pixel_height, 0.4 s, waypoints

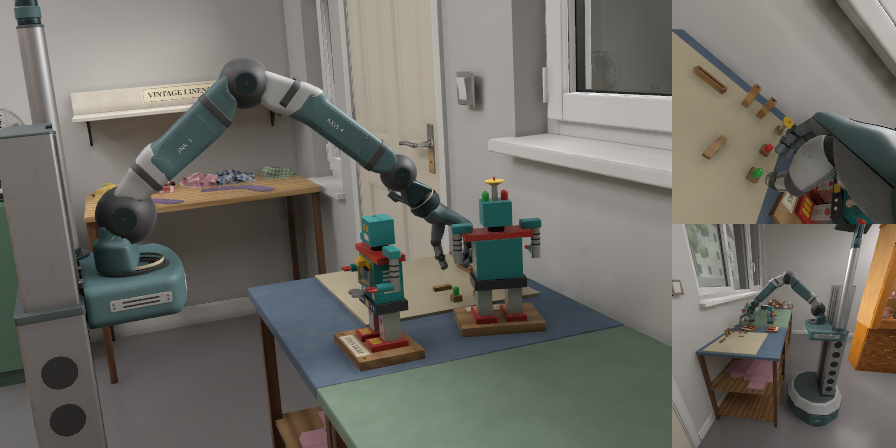R 216 460 1589, 0 100 0, 98 0 19, 29, tips 15 25 125, 23 68 125, 6 69 125. Base. Camera 557, -2 22 98, 100 8 0

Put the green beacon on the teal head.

R454287037501501500501t500500500i500500500m500500500 B500500500
